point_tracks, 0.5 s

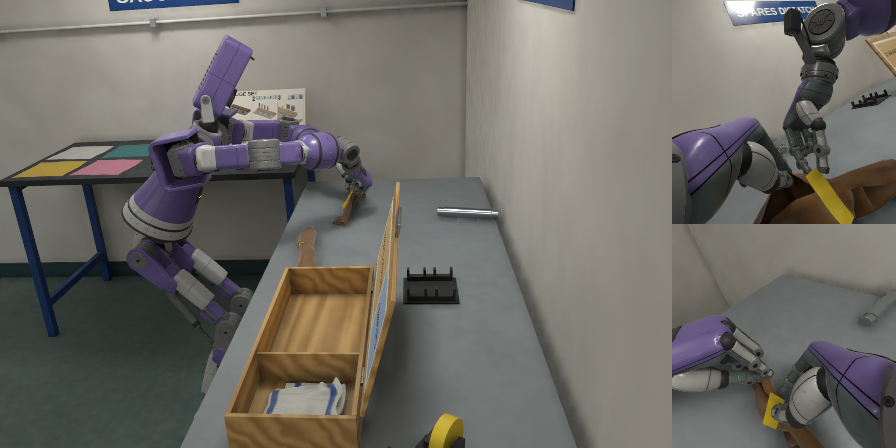R 58 -115 2160, -35 61 71, 93 15 33, 6, tips 15 32 124, 16 62 126, 6 44 74, -10 40 66. L 69 -142 2194, 39 91 -12, -73 39 57, 0, tips 13 -41 125, 17 -52 126, 6 -45 63, -10 -43 56. Base. Camera 1628, -6 -93 -37
0: (365.0, 167.0, 2.075)
1: (348.3, 189.5, 2.155)
2: (355.1, 190.8, 2.164)
3: (0.015, 0.032, 0.124)
4: (0.016, 0.062, 0.126)
5: (0.006, 0.044, 0.074)
6: (-0.010, 0.040, 0.066)
10: (341.0, 152.8, 2.208)
11: (352.2, 184.3, 2.200)
12: (356.4, 181.9, 2.188)
13: (0.013, -0.041, 0.125)
14: (0.017, -0.052, 0.126)
15: (0.006, -0.045, 0.063)
16: (-0.010, -0.043, 0.056)
base: (0.000, 0.000, 0.000)

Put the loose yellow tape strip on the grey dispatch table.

0: (364.3, 167.9, 2.078)
1: (347.8, 190.4, 2.159)
2: (354.3, 191.6, 2.167)
3: (0.015, 0.035, 0.124)
4: (0.016, 0.059, 0.126)
5: (0.006, 0.044, 0.075)
13: (0.019, -0.075, 0.108)
14: (0.023, -0.018, 0.107)
15: (0.006, -0.045, 0.062)
